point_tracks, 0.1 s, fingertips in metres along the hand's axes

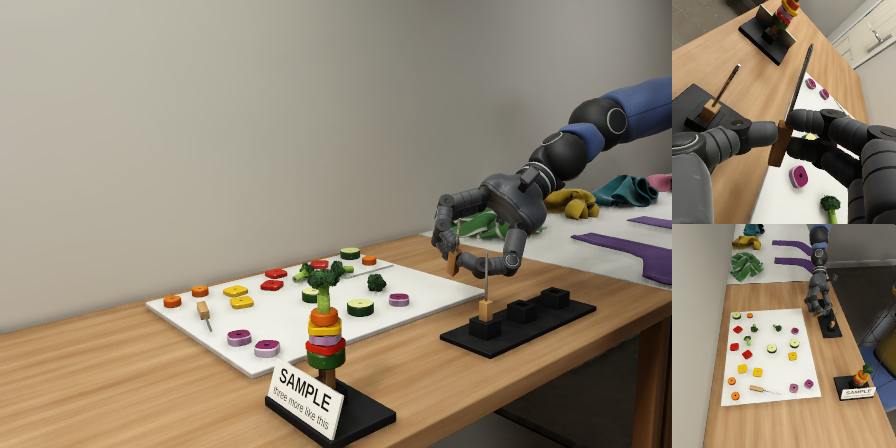R 171 48 882, -73 59 -34, -68 -64 35, 7, tips 0 -17 158, 15 13 159, -15 13 160. Camera 349, -4 -98 -21
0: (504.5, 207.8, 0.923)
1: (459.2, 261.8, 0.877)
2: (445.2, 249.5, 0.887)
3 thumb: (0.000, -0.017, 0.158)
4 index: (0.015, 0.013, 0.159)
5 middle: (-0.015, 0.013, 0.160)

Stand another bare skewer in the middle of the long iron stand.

0: (538.9, 218.7, 0.930)
1: (490.6, 257.0, 0.871)
2: (480.2, 249.3, 0.883)
3 thumb: (0.000, -0.010, 0.155)
4 index: (0.015, 0.010, 0.157)
5 middle: (-0.015, 0.006, 0.157)
